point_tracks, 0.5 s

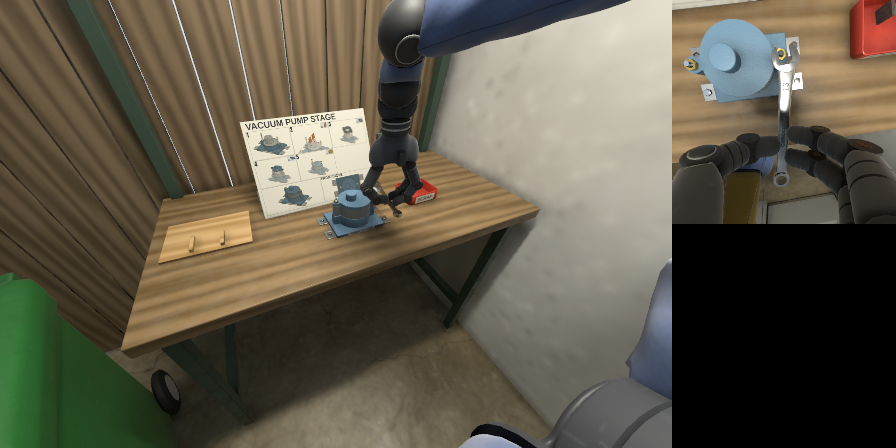R 140 -59 614, 8 77 64, 98 -19 11, 5, tips 0 -15 160, 15 12 162, -15 12 162. Base. Head -13 39. Camera 473, 0 -78 -63
0: (392.1, 156.9, 0.537)
1: (384.2, 201.2, 0.613)
2: (393.1, 199.5, 0.615)
3: (0.000, -0.015, 0.160)
4: (0.015, 0.012, 0.162)
5: (-0.015, 0.012, 0.162)
base: (0.000, 0.000, 0.000)
head: (-0.223, 0.680)

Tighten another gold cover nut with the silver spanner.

0: (392.8, 166.1, 0.551)
1: (386.5, 208.2, 0.626)
2: (393.5, 206.5, 0.629)
3: (0.000, -0.005, 0.153)
4: (0.015, 0.002, 0.156)
5: (-0.015, 0.005, 0.159)
